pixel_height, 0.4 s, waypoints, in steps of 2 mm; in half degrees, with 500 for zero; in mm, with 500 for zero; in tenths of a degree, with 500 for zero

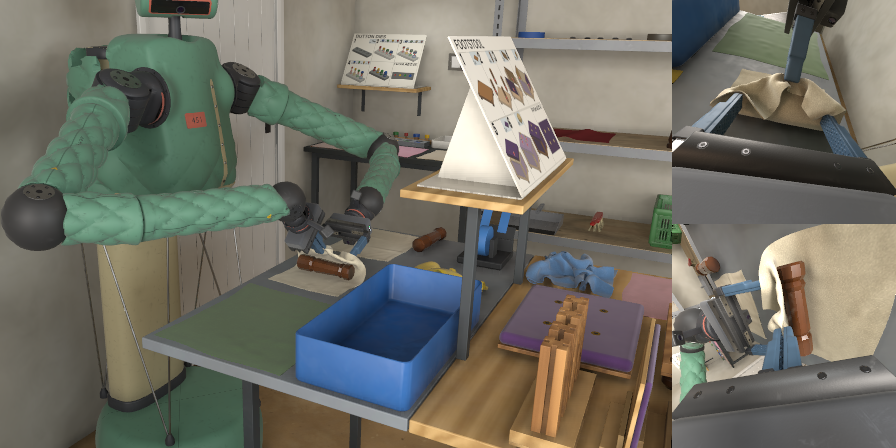R -31 507 1502, 35 71 61, -35 70 -62, 2. L -2 530 1548, -46 41 -79, -87 0 50, 110. Base. Camera 1385, 1 28 96, 100 -2 0

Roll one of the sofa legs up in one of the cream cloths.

R319247438500500500498 L327247433492500504500 B500500500
